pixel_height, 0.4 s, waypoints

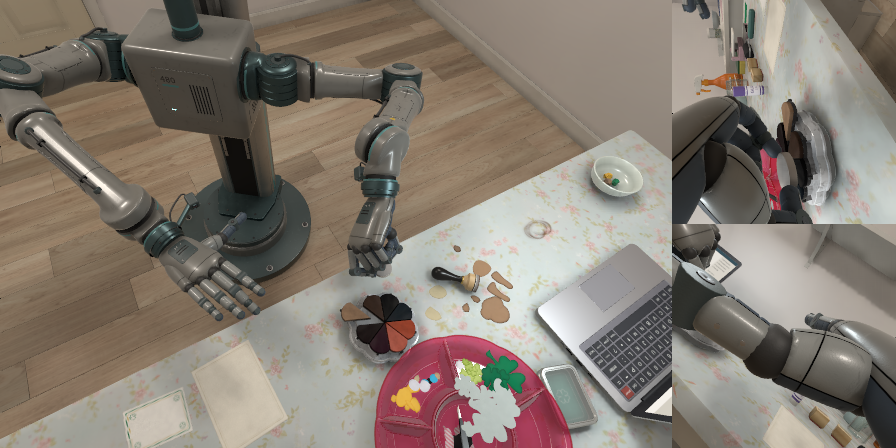R -134 629 243, 51 77 -39, 62 -64 -46, 93, tips 122 8 34, 27 140 92, 4 136 110, -17 141 93, -38 121 81. L 122 627 297, 51 71 -49, 69 0 72, 12, tips 17 -25 104, 17 -70 105, 6 -34 81, -8 -30 73, -18 -31 65. Camera 694, 5 85 53, 100 -6 0

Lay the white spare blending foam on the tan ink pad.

R236295065500500500500t500500500i500500500m500500501r500500500l500499501 L362293084500476500497t500498500i500502500m500500500r500500500l500500501
